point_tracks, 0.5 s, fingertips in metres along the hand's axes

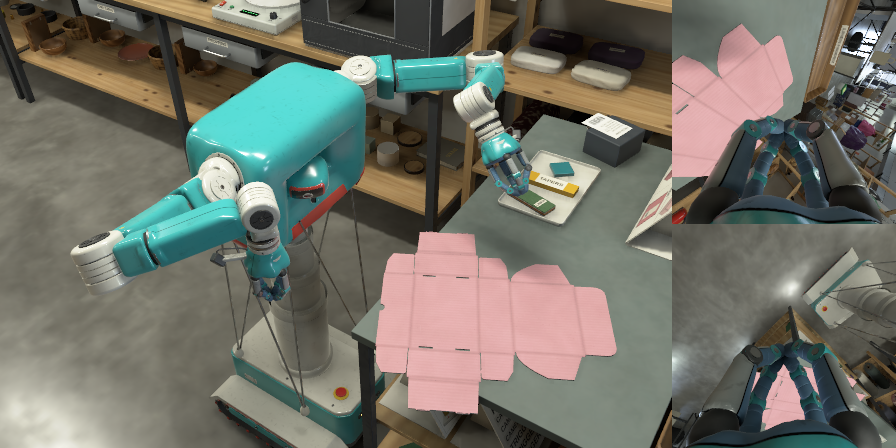R -123 134 1374, 6 76 65, 59 -55 59, 0, tips 0 -6 123, 8 0 122, 0 7 122, -8 0 122. L 399 -75 1543, 46 89 -1, 88 -46 -4, 2, tips 0 7 123, 8 0 122, 0 -8 122, -8 0 122. Base. Camera 1206, -6 -76 -65
0: (263.6, 246.3, 1.296)
1: (267.7, 295.5, 1.368)
2: (274.4, 289.3, 1.380)
3 thumb: (0.000, -0.006, 0.123)
4 index: (0.008, 0.000, 0.122)
5 middle: (0.000, 0.007, 0.122)
6 ring: (-0.008, 0.000, 0.122)
10: (493.3, 139.4, 1.544)
11: (523.6, 186.1, 1.543)
12: (514.7, 190.8, 1.544)
13 thumb: (0.000, 0.007, 0.123)
14 index: (0.008, 0.000, 0.122)
15 middle: (0.000, -0.008, 0.122)
16 ring: (-0.008, 0.000, 0.122)
base: (0.000, 0.000, 0.000)

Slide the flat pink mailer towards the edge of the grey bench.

0: (263.4, 246.4, 1.297)
1: (267.5, 295.6, 1.368)
2: (274.3, 289.3, 1.380)
3 thumb: (0.000, -0.003, 0.121)
4 index: (0.006, 0.000, 0.120)
5 middle: (0.000, 0.002, 0.120)
6 ring: (-0.006, 0.000, 0.120)
10: (492.1, 129.6, 1.584)
11: (514.3, 175.1, 1.620)
12: (506.2, 178.8, 1.622)
13 thumb: (0.000, 0.005, 0.121)
14 index: (0.004, 0.000, 0.120)
15 middle: (0.000, -0.003, 0.120)
16 ring: (-0.003, 0.000, 0.120)
